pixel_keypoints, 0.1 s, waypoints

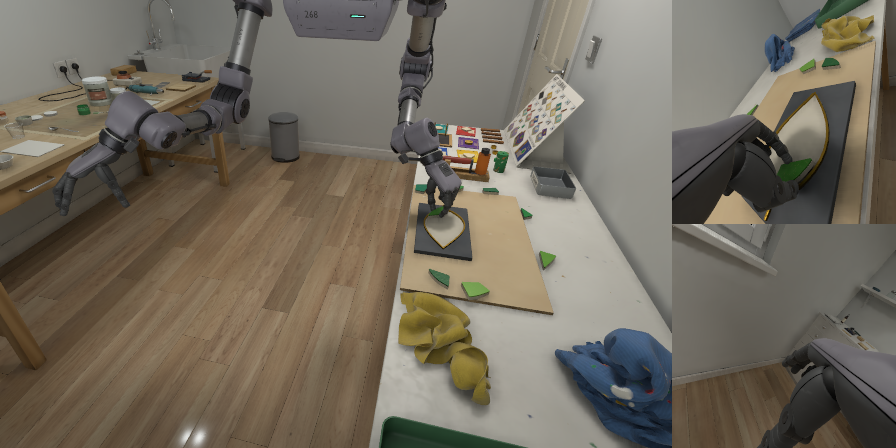R -532 -41 864, -6 90 43, -90 13 -41, 96, tips 15 -12 123, 26 105 124, 5 106 125, -16 106 122, -40 102 103. L 297 -41 1134, 1 82 57, -61 -44 66, 11, tips 15 -29 124, 22 -65 125, 5 -45 64, -12 -42 57, -28 -39 52. Base. Camera 620, 2 -84 -55

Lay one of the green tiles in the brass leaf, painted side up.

R249392500 L607423498598475497603480504t501492499i499508497m500500500r500501500l500501500 B500500500
